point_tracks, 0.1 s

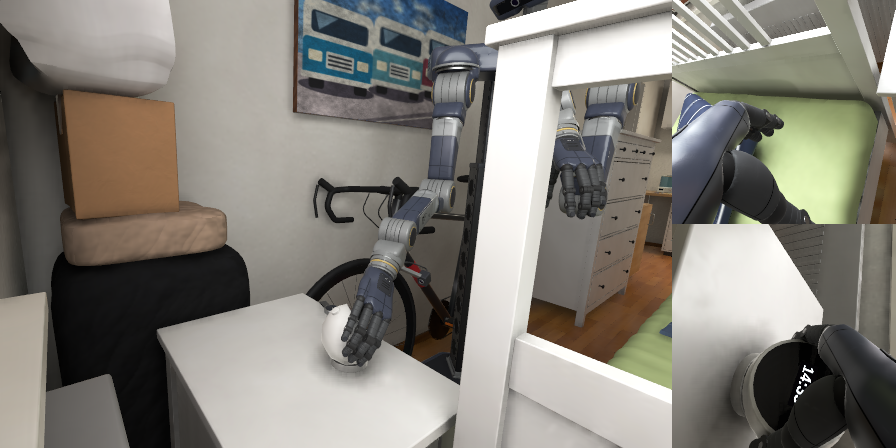R 31 219 664, -62 78 11, 13 25 -96, 96, tips 17 -7 123, 21 109 121, 4 108 124, -13 109 120, -29 104 102. L 444 -35 696, -3 98 19, 12 -19 98, 96, tips 15 12 123, 21 -106 124, 4 -106 125, -13 -107 122, -28 -104 102. Camera 1043, 4 -98 -19
0: (391.2, 290.6, 0.651)
1: (346.2, 322.4, 0.720)
2: (357.1, 357.0, 0.609)
3: (0.017, -0.007, 0.123)
4: (0.021, 0.109, 0.121)
5: (0.004, 0.108, 0.124)
6: (-0.013, 0.109, 0.120)
7: (-0.029, 0.104, 0.102)
10: (567.5, 144.0, 0.673)
11: (544.2, 202.0, 0.752)
12: (573.9, 210.0, 0.639)
13: (0.015, 0.012, 0.123)
14: (0.021, -0.106, 0.124)
15: (0.004, -0.106, 0.125)
16: (-0.013, -0.107, 0.122)
17: (-0.028, -0.104, 0.102)

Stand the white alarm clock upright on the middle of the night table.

0: (391.2, 287.1, 0.650)
1: (346.5, 320.7, 0.714)
2: (356.3, 351.6, 0.613)
3: (0.014, 0.024, 0.124)
4: (0.020, 0.093, 0.125)
5: (0.005, 0.096, 0.125)
6: (-0.012, 0.103, 0.122)
7: (-0.027, 0.103, 0.102)
10: (567.5, 143.9, 0.673)
11: (544.2, 202.0, 0.752)
12: (573.9, 209.9, 0.639)
